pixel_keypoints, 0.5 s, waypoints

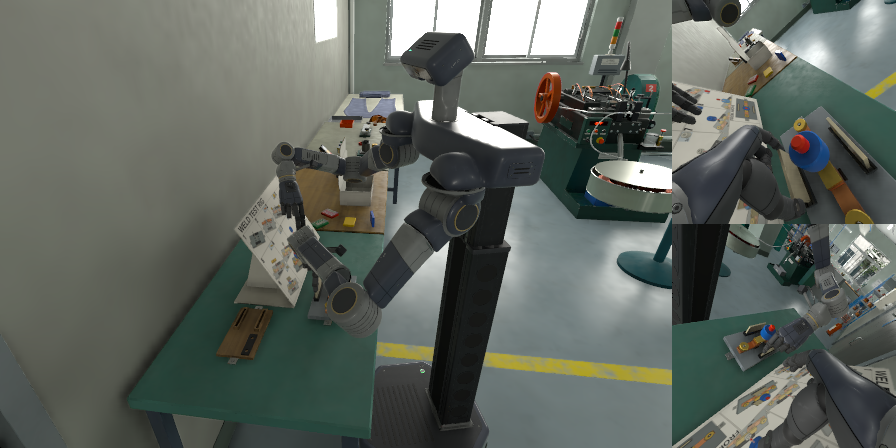R -135 -13 1319, 2 88 47, 28 45 -85, 96, tips 15 -12 123, 24 106 124, 6 106 125, -10 40 66, -21 39 60. L -57 179 1220, 1 89 46, -14 46 -88, 50, tips 15 -3 124, 15 -90 125, 6 -45 63, -10 -43 56, -22 -42 50. Base. Camera 805, -2 -88 -47

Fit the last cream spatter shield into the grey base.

R458446500458483500464504500t500500500i500500500m500500500r500500500l500500500 L480538504480592509483577498t500490500i501508501m500500500r500501501l500500500 B500500500
